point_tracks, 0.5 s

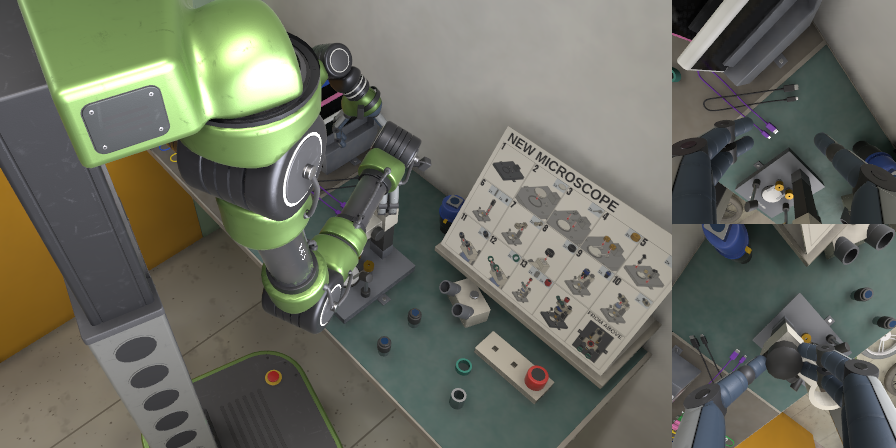R 105 -51 1411, 0 64 77, 3 77 -64, 32, tips 0 -26 145, 12 23 146, -12 24 146. L 58 -200 1566, 0 63 78, 100 7 -6, 66, tips 0 42 145, 12 -41 147, -12 -41 147. Base. Camera 1991, 0 -63 -78
0: (387.5, 159.1, 1.319)
1: (383.2, 190.0, 1.428)
2: (385.2, 208.2, 1.394)
3: (0.000, -0.026, 0.145)
4: (0.012, 0.023, 0.146)
5: (-0.012, 0.024, 0.146)
10: (360.7, 99.7, 1.473)
11: (377.4, 139.9, 1.563)
12: (341.4, 137.7, 1.568)
13: (0.000, 0.042, 0.145)
14: (0.012, -0.041, 0.147)
15: (-0.012, -0.041, 0.147)
base: (0.000, 0.000, 0.000)

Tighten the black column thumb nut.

0: (386.9, 159.2, 1.317)
1: (385.4, 192.0, 1.422)
2: (382.5, 205.0, 1.400)
3: (0.000, -0.017, 0.143)
4: (0.012, 0.018, 0.145)
5: (-0.012, 0.018, 0.144)
10: (360.8, 99.7, 1.473)
11: (377.6, 139.9, 1.563)
12: (341.4, 137.7, 1.568)
14: (0.012, -0.042, 0.146)
